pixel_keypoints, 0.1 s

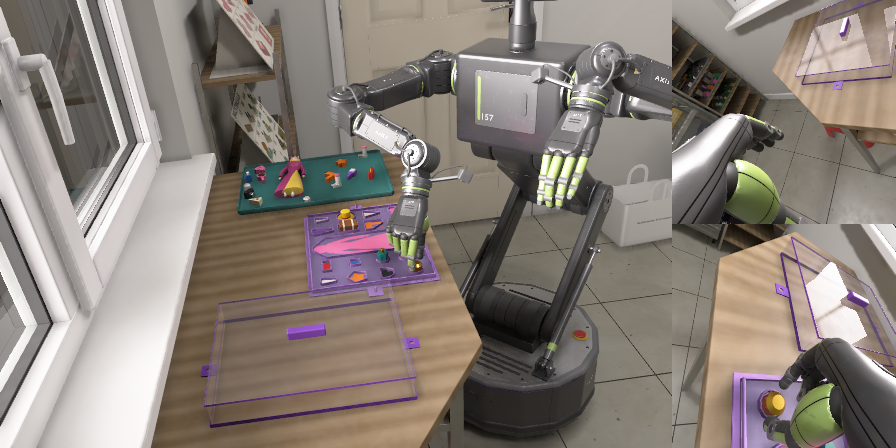R 173 78 1308, 11 86 49, -42 49 -76, 19, tips 15 23 124, 15 71 125, 6 43 70, -10 41 60, -22 40 55. L 401 -68 1094, 11 86 49, 65 -44 62, 96, tips 15 12 123, 21 -106 124, 4 -106 125, -13 -107 122, -28 -104 102. Base. Camera 762, -11 -86 -49

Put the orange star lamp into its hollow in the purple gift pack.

R573459494578524496572540492t500500500i500499500m500501503r500499505l501500504 L725349500733424500706462500 B500500500
